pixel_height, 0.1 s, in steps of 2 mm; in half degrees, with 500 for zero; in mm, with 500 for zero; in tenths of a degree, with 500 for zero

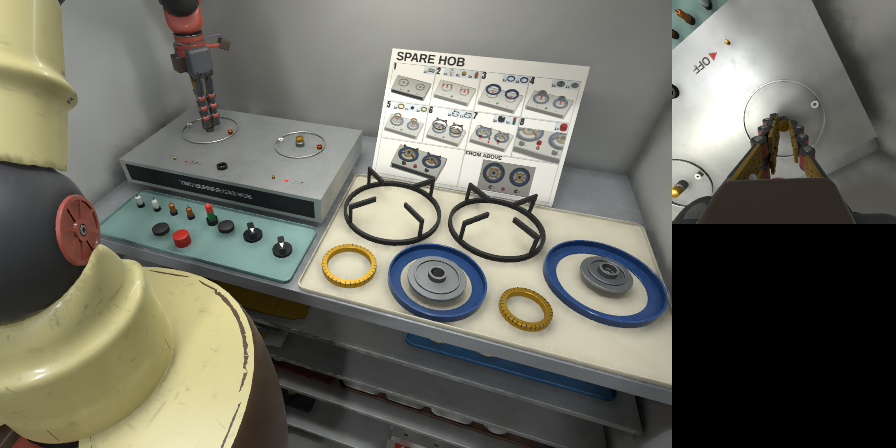R -335 460 948, -1 100 0, -65 0 76, 16. Base. Camera 1381, -1 66 75, 100 1 0

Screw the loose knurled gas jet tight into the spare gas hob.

R207117460500553500491 B500500500
